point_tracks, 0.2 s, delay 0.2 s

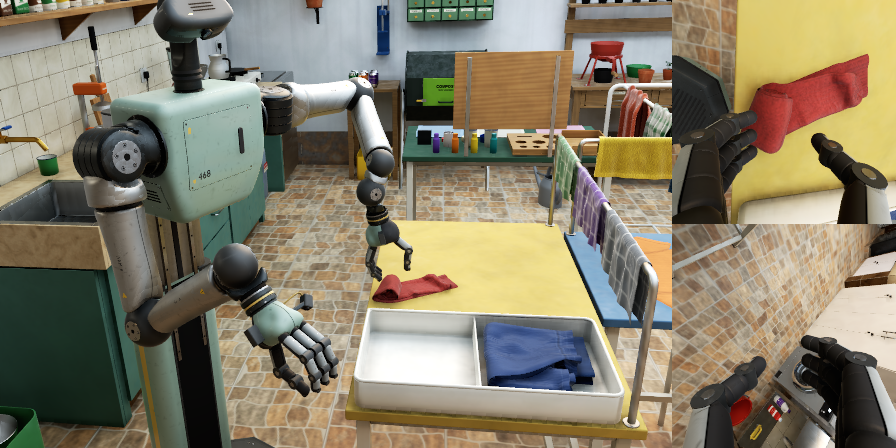R -40 263 1079, 56 82 -9, 58 -47 -67, 40, tips 0 -30 145, 23 28 147, 0 28 147, -23 28 147. L 155 124 1784, 27 90 35, 96 -23 -15, 62, tips 0 41 145, 23 -39 147, 0 -39 147, -23 -39 146. Base. Camera 869, -4 -93 -37
0: (271.3, 320.3, 1.090)
1: (301.2, 385.7, 1.099)
2: (321.1, 374.6, 1.059)
3: (0.000, -0.030, 0.145)
4: (0.023, 0.028, 0.147)
5: (0.000, 0.028, 0.147)
6: (-0.023, 0.028, 0.147)
10: (380.4, 229.1, 1.742)
11: (405.7, 264.6, 1.777)
12: (376.8, 271.2, 1.790)
13: (0.000, 0.041, 0.145)
14: (0.023, -0.039, 0.147)
15: (0.000, -0.039, 0.147)
16: (-0.023, -0.039, 0.146)
base: (0.000, 0.000, 0.000)

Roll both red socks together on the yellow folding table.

0: (271.1, 320.2, 1.090)
1: (301.2, 385.5, 1.099)
2: (320.9, 374.5, 1.059)
6: (-0.023, 0.027, 0.146)
10: (371.5, 229.7, 1.742)
11: (398.3, 264.4, 1.776)
12: (369.6, 271.8, 1.790)
13: (0.000, 0.040, 0.145)
